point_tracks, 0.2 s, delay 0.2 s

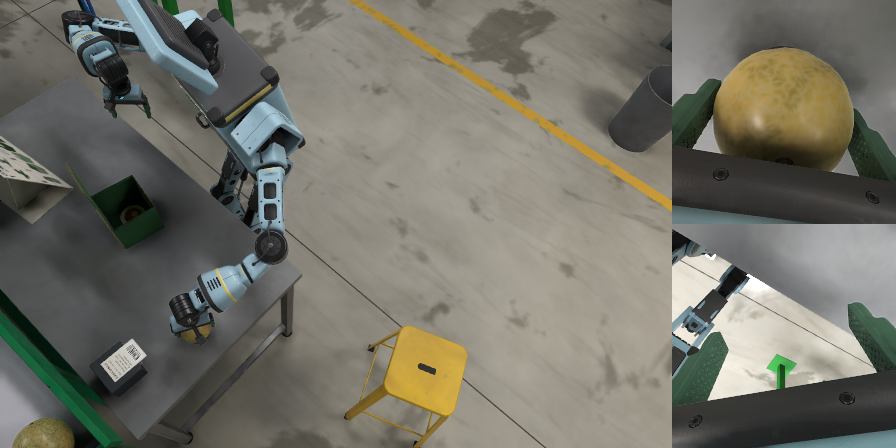R -697 -375 1638, -9 46 88, -99 2 -11, 101. L -463 345 1583, -10 47 88, -94 26 -24, 100. Base. Camera 1647, 9 -46 -88
0: (120.0, 88.1, 1.532)
1: (149.1, 113.2, 1.645)
2: (112.0, 112.9, 1.631)
10: (188.4, 316.8, 1.477)
11: (176.2, 333.2, 1.568)
12: (212.7, 322.0, 1.597)
base: (0.000, 0.000, 0.000)

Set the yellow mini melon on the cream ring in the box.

0: (120.1, 88.2, 1.532)
1: (149.2, 113.3, 1.645)
2: (112.1, 113.0, 1.631)
10: (186.3, 313.0, 1.449)
11: (174.4, 329.2, 1.541)
12: (210.7, 319.4, 1.568)
